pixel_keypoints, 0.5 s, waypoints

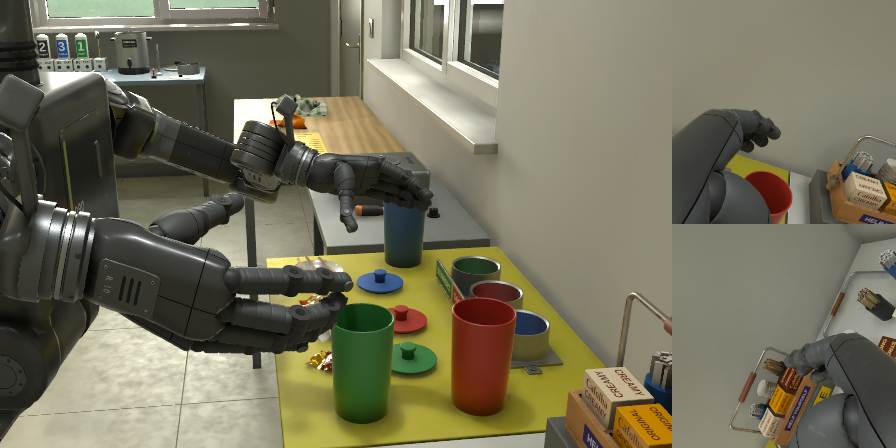R -42 16 549, 65 -18 73, 69 53 -49, 96, tips 15 -12 123, 21 106 124, 4 106 125, -13 107 122, -28 104 102. L 79 -18 1049, 54 71 -46, -82 34 -46, 96, tips 15 21 118, 21 -110 121, 4 -112 122, -13 -114 118, -28 -111 97. Base. Camera 662, 0 -94 -34

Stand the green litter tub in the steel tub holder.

R308588500395469500497597500 L505484488492614524560589520t500498501i500497499m500498500r500500499l500500500 B500500500
